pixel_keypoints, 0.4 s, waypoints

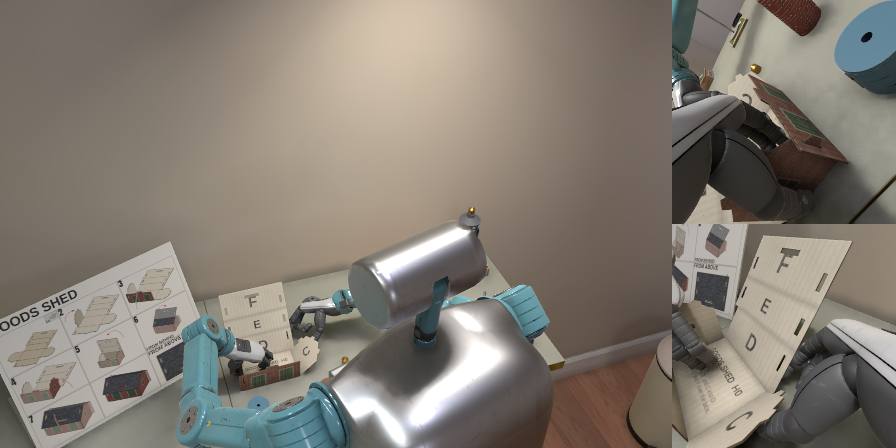R -94 300 1830, -41 91 0, -82 -36 45, 28, tips 15 17 124, 15 77 125, 6 43 74. L -215 363 1763, -9 61 79, -97 13 -21, 47, tips 15 -16 124, 21 -78 125, 4 -78 125. Base. Camera 2300, 2 -77 -64

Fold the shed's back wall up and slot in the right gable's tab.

R482607499469676500457666498t500500500i500500500m500500499 L417684504402721502425716502t500498499i501501501m500500500 B500500500
